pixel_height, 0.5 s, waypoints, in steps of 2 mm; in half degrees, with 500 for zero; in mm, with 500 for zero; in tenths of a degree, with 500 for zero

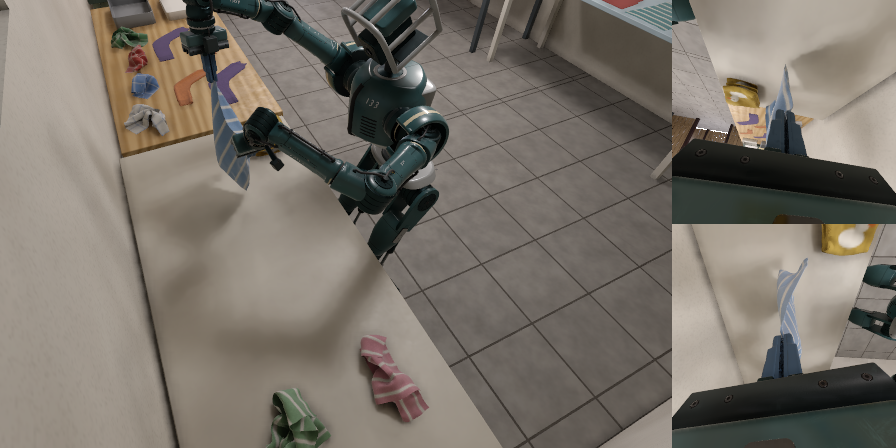R -337 597 1021, 0 99 -16, 77 10 63, 2. L -227 726 858, -31 81 50, -87 -3 -50, 2. Base. Camera 1879, 1 77 64, 100 -1 0

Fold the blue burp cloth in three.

R210081631483510483498 L245148592478502487503 B500500500
